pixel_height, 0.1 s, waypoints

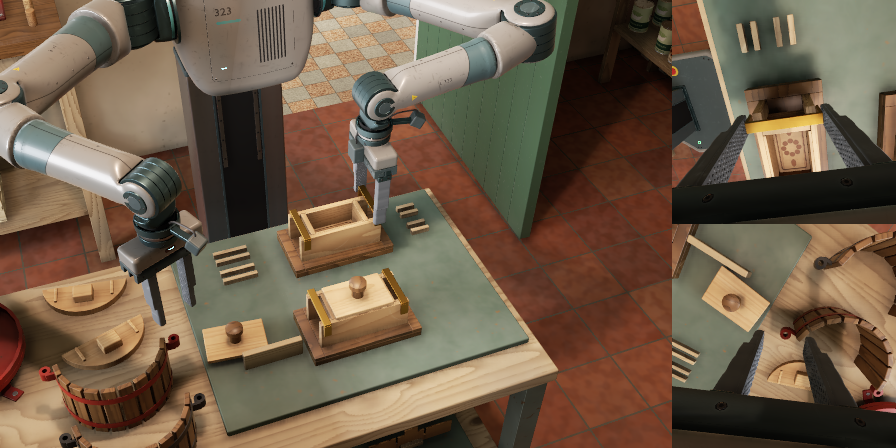R -270 1067 961, 1 100 0, -72 0 -70, 50. L 67 1135 1306, -2 100 3, 35 4 -93, 91. Base. Camera 1247, 0 68 74, 100 0 0

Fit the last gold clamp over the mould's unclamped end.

R173306180500500500500 L368202106497500499489 B500500500
